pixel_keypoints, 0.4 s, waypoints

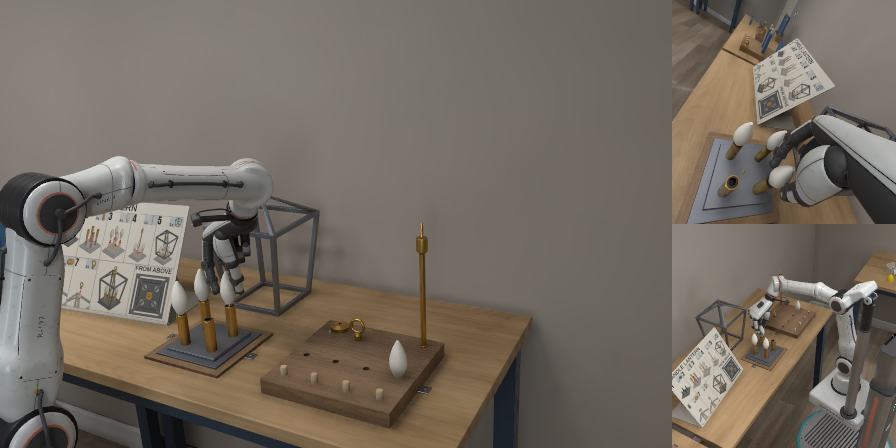R -245 139 1460, 6 95 30, -54 -22 81, 3, tips 1 48 177, 41 81 177, 10 63 99, -14 59 88, -30 57 79. Base. Camera 680, -6 -95 -31

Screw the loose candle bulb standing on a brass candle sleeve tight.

R384515500392592502389588498t515508499i492492497m500500500r500500500l500501500 B500500500
